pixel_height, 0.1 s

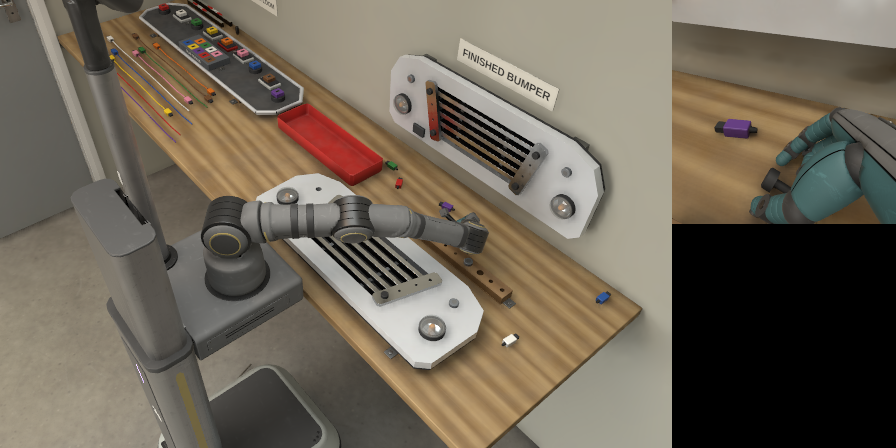R 311 1149 1155, -42 75 52, 78 0 63, 21, tips 13 16 105, 13 62 106, 5 36 59. Base. Camera 1162, 0 70 71, 100 0 0

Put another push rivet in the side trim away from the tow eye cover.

R453225014500500500501t500500500i500500500m499500502 B500500500
